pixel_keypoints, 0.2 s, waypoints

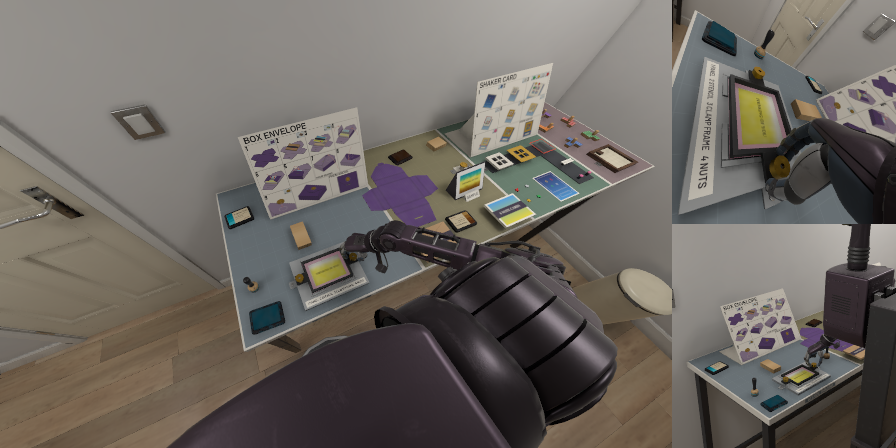R 57 107 732, 1 54 84, -94 -29 20, 30, tips 12 18 104, 20 61 105, 5 61 105, -8 33 54, -18 33 48. Base. Head -29 57. Camera 712, 0 -54 -84

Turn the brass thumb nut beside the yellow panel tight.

R519519502523545509511547493t500504500i500496500m501495500r500501502l500499502 B500500500
